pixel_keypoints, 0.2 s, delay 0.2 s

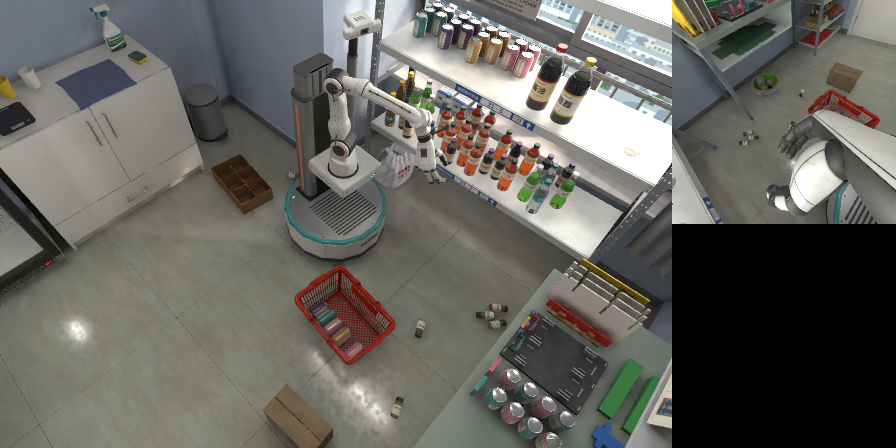R 505 -250 2034, 62 33 71, -30 94 -17, 60, tips 21 26 176, 34 107 178, 9 107 177, -14 57 94, -30 56 85. Base. Camera 2333, 1 -59 -81

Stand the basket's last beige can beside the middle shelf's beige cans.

R584419509598428508591449508t500500500r500500500l500500500 B500500500
